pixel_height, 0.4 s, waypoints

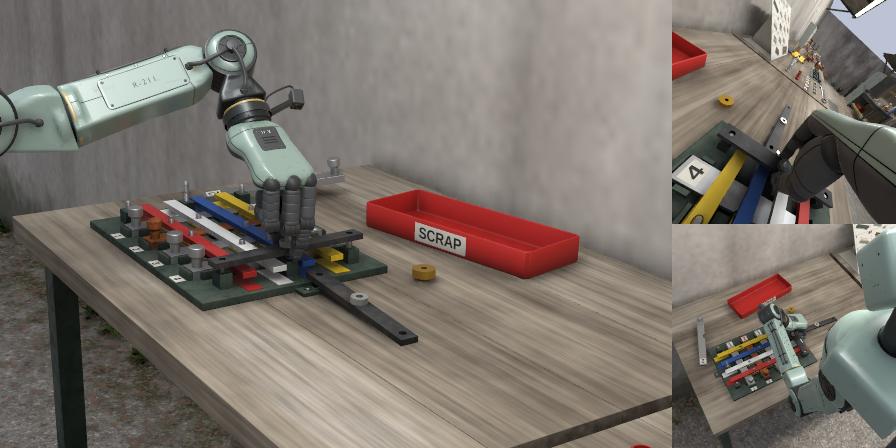R -58 460 1380, 2 100 -4, 50 -4 -86, 7, tips 19 37 148, 21 74 149, 8 52 84, -13 49 74. Base. Camera 501, 0 30 95, 100 -1 0

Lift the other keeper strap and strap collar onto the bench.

R287214082500500500493t502522493i503481493m500500494r500501495 B500500500
